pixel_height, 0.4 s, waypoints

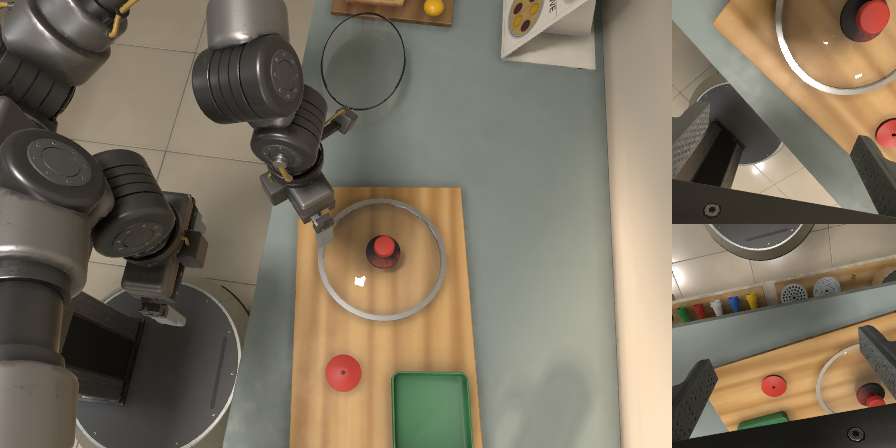R -195 638 191, 0 100 0, 12 0 99, 110. L -56 702 308, 0 100 0, 52 0 -86, 110. Base. Camera 909, -1 93 37, 100 1 0

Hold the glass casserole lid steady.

R186272271500500500500 L302206207 B492500527
